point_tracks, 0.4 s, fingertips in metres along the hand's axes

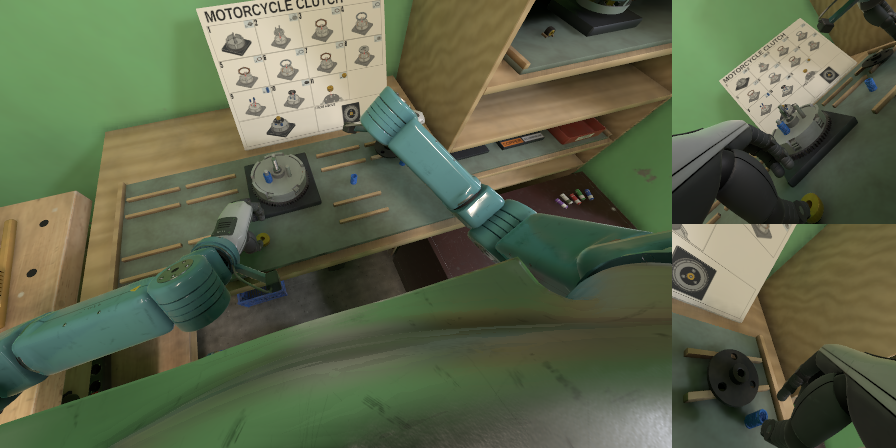R 173 -182 622, 23 43 87, 54 -80 25, 15, tips 15 26 124, 15 68 125, 7 44 74. L -159 13 515, 6 18 98, 13 97 -19, 39, tips 15 -20 124, 24 -74 125, 7 -74 125. Base. Camera 530, 0 -46 -89
0: (406.6, 107.8, 0.517)
1: (402.5, 153.8, 0.617)
2: (409.3, 143.3, 0.626)
3 thumb: (0.015, 0.026, 0.124)
4 index: (0.015, 0.068, 0.125)
5 middle: (0.007, 0.044, 0.074)
10: (228.4, 217.3, 0.397)
11: (257.5, 243.8, 0.510)
12: (255.4, 215.3, 0.521)
13 thumb: (0.015, -0.020, 0.124)
14 index: (0.024, -0.074, 0.125)
15 middle: (0.007, -0.074, 0.125)
base: (0.000, 0.000, 0.000)

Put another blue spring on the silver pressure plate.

0: (398.8, 111.9, 0.540)
1: (401.2, 158.3, 0.630)
2: (407.8, 148.3, 0.641)
5 middle: (0.007, 0.044, 0.075)
10: (228.4, 217.3, 0.397)
11: (257.5, 243.7, 0.510)
12: (255.4, 215.3, 0.521)
13 thumb: (0.016, -0.020, 0.124)
